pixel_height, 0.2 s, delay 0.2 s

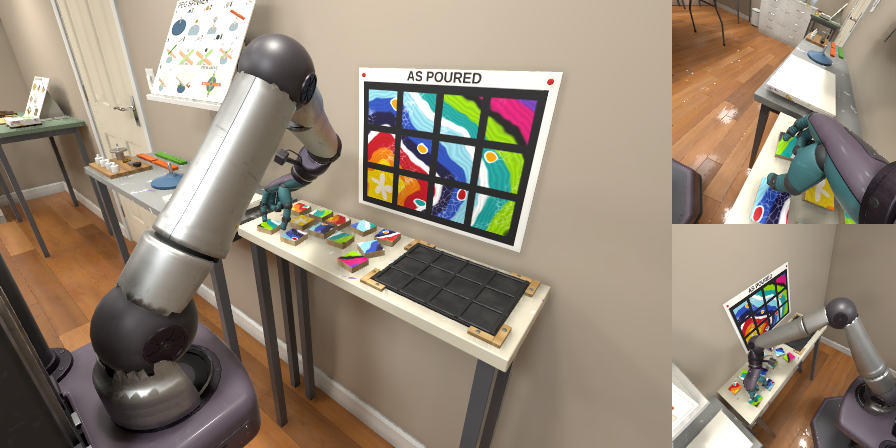R -167 396 819, -20 95 -24, -76 0 65, 37, tips 15 11 124, 15 83 125, 6 44 74, -10 40 66, -21 39 60. Base. Camera 437, -1 45 89, 100 2 0

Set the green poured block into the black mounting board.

R266215038497482502501t500500500i500500500m500500500r500500500l500500500 B500500500
